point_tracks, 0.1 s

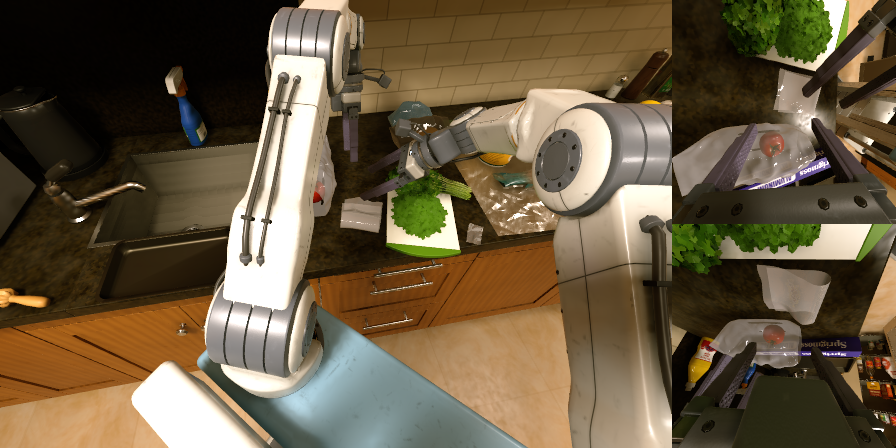R 80 -100 684, -67 27 69, -25 79 -55, 80. L 36 -183 724, 5 84 53, 15 52 -84, 80. Camera 599, 0 -63 -78
0: (412.6, 159.2, 0.602)
1: (372.9, 166.1, 0.712)
2: (364.9, 196.3, 0.657)
10: (348.0, 98.1, 0.660)
11: (353.4, 156.3, 0.682)
12: (345.9, 143.9, 0.766)

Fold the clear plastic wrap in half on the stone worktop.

done
